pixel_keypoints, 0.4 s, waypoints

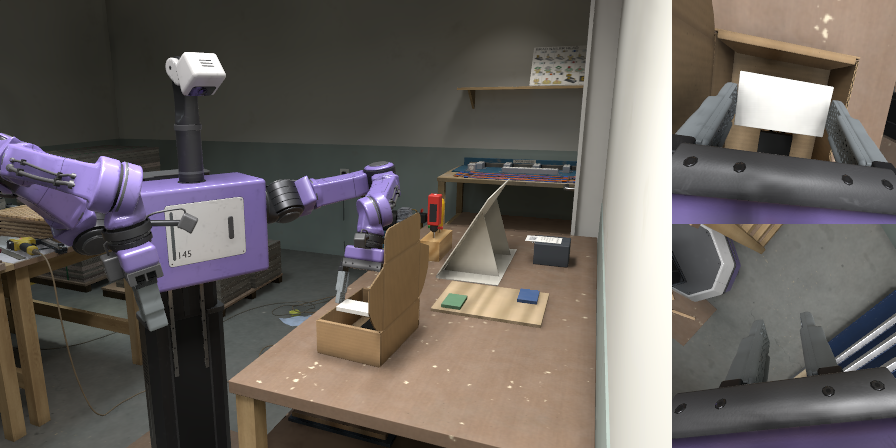R -283 143 854, 16 94 31, 52 19 -84, 34. L 54 176 1245, -16 98 -10, -88 -10 47, 89. Base. Camera 574, -1 -97 -23

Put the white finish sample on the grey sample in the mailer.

R296529499314627500322644500 L531559506503631505543642508 B500500500
